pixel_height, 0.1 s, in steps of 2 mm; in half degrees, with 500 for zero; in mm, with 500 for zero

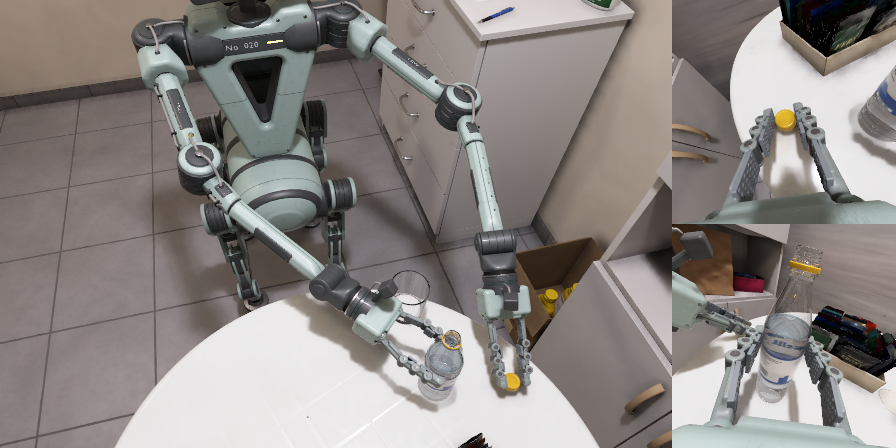R 177 828 352, 81 17 -56, -57 0 -82, 56. L 317 893 355, 11 57 -81, -99 0 -13, 30. Camera 1659, -1 78 62, 100 1 0

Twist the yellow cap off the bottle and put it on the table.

R441361416500500500497 L509377375500500500470
